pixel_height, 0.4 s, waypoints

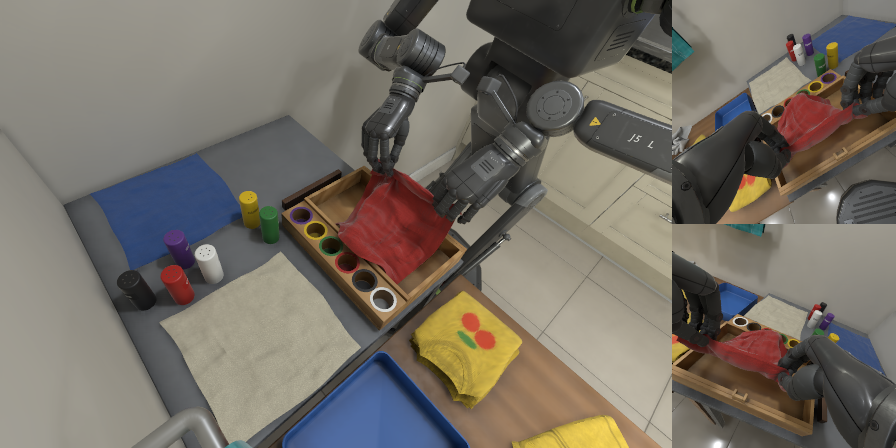R 151 472 530, 16 94 -31, -76 -8 -64, 0, tips 14 50 121, 23 57 125, 4 58 125, -13 52 122, -28 54 109. L 241 460 427, -5 98 18, 81 -7 59, 0, tips 15 -47 121, 17 -59 126, 4 -54 124, -12 -51 122, -28 -53 109. Base. Camera 608, 6 78 62, 100 -8 0

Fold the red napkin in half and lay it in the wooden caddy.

R391165138500500500500t504520488i497483492m501491496r500500500l500500500 L446200150500500500501t504479489i503520492m501505498r500499500l500500500 B500500500
